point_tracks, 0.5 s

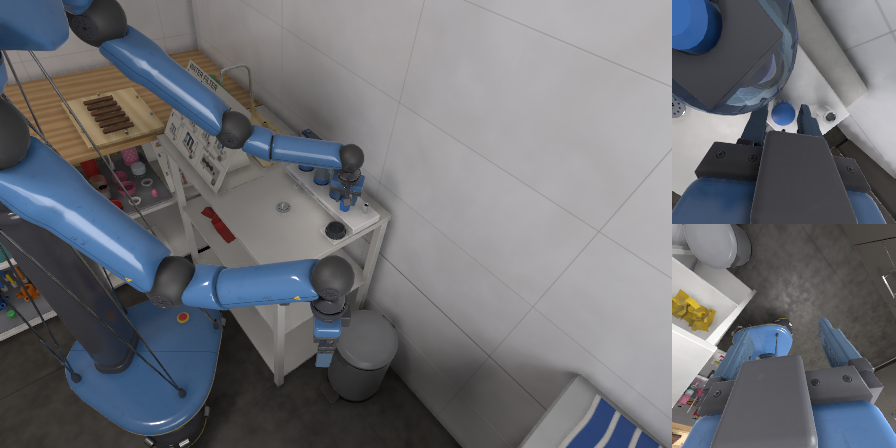R -29 245 838, -11 69 72, 4 73 -69, 94. L 33 -82 1278, -4 45 89, 97 24 -8, 43. Base. Camera 931, 11 -69 -72
0: (326.6, 307.9, 0.751)
1: (321.2, 314.0, 0.877)
2: (321.9, 363.5, 0.798)
10: (347.4, 177.6, 1.171)
11: (354.4, 200.1, 1.275)
12: (335.7, 195.6, 1.280)
base: (0.000, 0.000, 0.000)

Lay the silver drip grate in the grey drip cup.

0: (326.5, 307.9, 0.751)
1: (321.1, 314.0, 0.877)
2: (321.8, 363.5, 0.798)
10: (329.0, 168.9, 1.155)
11: (335.5, 195.0, 1.254)
12: (322.2, 190.1, 1.263)
